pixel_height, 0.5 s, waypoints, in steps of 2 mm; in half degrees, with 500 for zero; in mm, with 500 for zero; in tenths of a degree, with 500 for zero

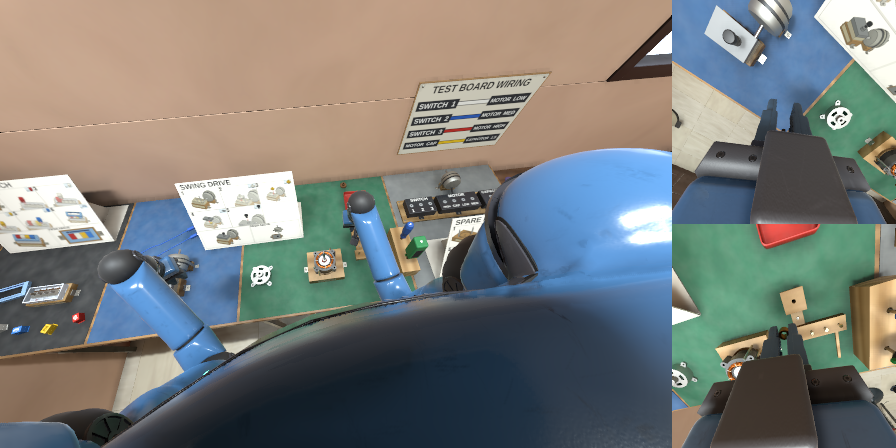R 71 748 401, 0 98 18, 100 -1 3, 14. L -494 691 194, -12 98 17, 82 0 57, 22. Base. Camera 1740, 0 87 49, 100 0 0

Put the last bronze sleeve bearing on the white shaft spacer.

R322250512499487501487 L177276524 B500500500
